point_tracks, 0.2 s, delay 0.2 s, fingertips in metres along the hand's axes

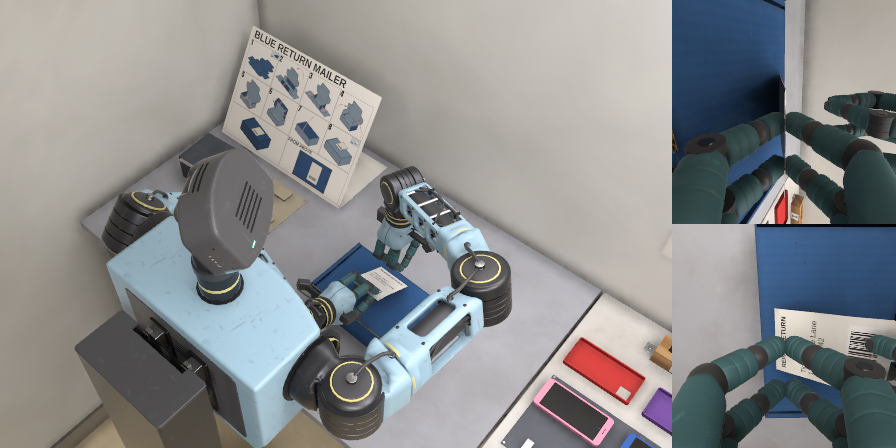R 125 74 1575, 0 65 76, -69 55 -47, 0, tips 19 -6 130, 19 7 131, -19 7 131, -19 -6 130. L 62 135 1559, 62 -24 75, 29 -81 -50, 0, tips 19 7 130, 19 -5 130, -19 -5 130, -19 7 131. Base. Camera 1410, 0 -64 -77
0: (398.5, 221.3, 1.484)
1: (398.1, 255.8, 1.580)
2: (391.9, 261.3, 1.571)
3 thumb: (0.019, -0.006, 0.130)
4 index: (0.019, 0.007, 0.131)
5 middle: (-0.019, 0.007, 0.131)
6 ring: (-0.019, -0.006, 0.130)
10: (328.5, 307.1, 1.469)
11: (366.4, 284.6, 1.554)
12: (363.5, 292.0, 1.564)
13 thumb: (0.019, 0.007, 0.130)
14 index: (0.019, -0.005, 0.130)
15 middle: (-0.019, -0.005, 0.130)
16 ring: (-0.019, 0.007, 0.131)
base: (0.000, 0.000, 0.000)

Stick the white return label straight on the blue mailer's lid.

0: (391.5, 234.7, 1.511)
1: (391.6, 267.4, 1.607)
2: (385.3, 273.0, 1.598)
3 thumb: (0.019, -0.004, 0.129)
4 index: (0.019, 0.004, 0.129)
5 middle: (-0.019, 0.003, 0.129)
6 ring: (-0.019, -0.003, 0.128)
10: (331.5, 304.0, 1.473)
11: (364.2, 293.5, 1.572)
12: (360.0, 301.3, 1.578)
13 thumb: (0.019, 0.001, 0.128)
14 index: (0.019, 0.003, 0.126)
15 middle: (-0.019, 0.006, 0.124)
16 ring: (-0.019, -0.007, 0.124)
